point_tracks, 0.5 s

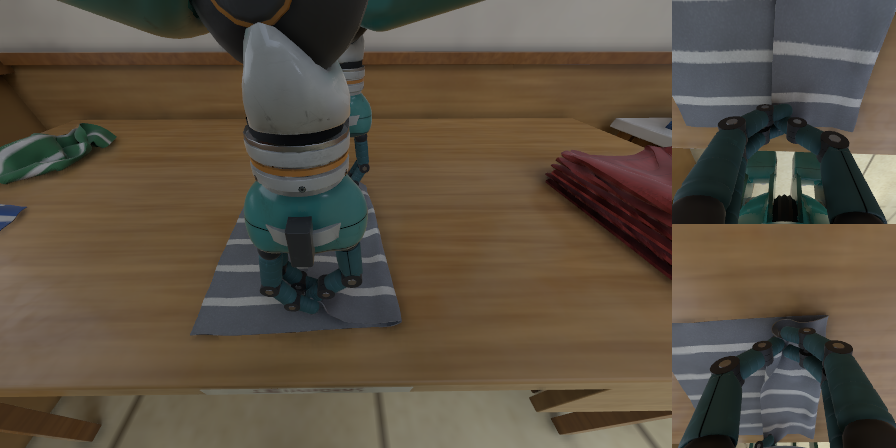R 8 -76 413, 0 75 66, 100 -3 3, 0, tips 0 -8 144, 12 5 145, -12 6 145. L -22 76 244, 0 75 66, 100 0 0, 0, tips 0 -2 140, 12 1 142, -12 -4 143. Base. Head 0 42. Camera 1050, 0 -74 -67
0: (340.6, 110.8, 0.333)
1: (334.1, 181.6, 0.413)
2: (345.0, 181.4, 0.414)
3: (0.000, -0.008, 0.144)
4: (0.012, 0.005, 0.145)
5: (-0.012, 0.006, 0.145)
10: (305.0, 204.3, 0.164)
11: (324.2, 293.4, 0.244)
12: (305.6, 293.5, 0.244)
13: (0.000, -0.002, 0.140)
14: (0.012, 0.001, 0.142)
15: (-0.012, -0.004, 0.143)
base: (0.000, 0.000, 0.000)
head: (-0.001, 0.733)

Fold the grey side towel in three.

0: (335.2, 110.9, 0.334)
1: (321.8, 181.8, 0.413)
2: (348.6, 181.2, 0.414)
3: (0.000, -0.024, 0.145)
4: (0.012, 0.022, 0.146)
5: (-0.012, 0.022, 0.146)
10: (299.1, 204.0, 0.165)
11: (333.8, 293.1, 0.244)
12: (287.9, 293.3, 0.244)
13: (0.000, 0.024, 0.146)
14: (0.012, -0.022, 0.147)
15: (-0.012, -0.022, 0.146)
